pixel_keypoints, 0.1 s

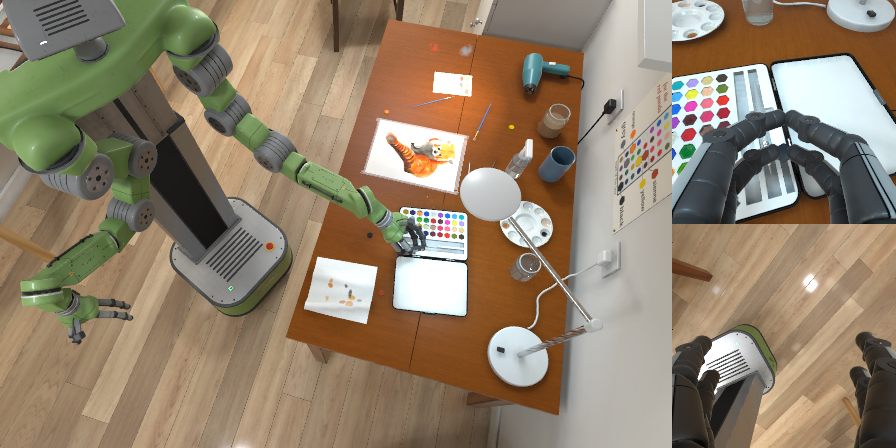R -659 280 1228, 9 50 86, -90 41 -15, 126, tips 18 -74 147, 18 74 147, -18 74 147, -18 -74 147. L 255 68 1359, 72 52 47, -37 85 -37, 0, tips 18 7 146, 18 -6 146, -18 -11 146, -18 11 146. Base. Camera 1352, -3 -41 -91

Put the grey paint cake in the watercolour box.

R241626500292629500242664500 L555501500579535500581527500t500498499i500503499m500503499r500497499 B477498505
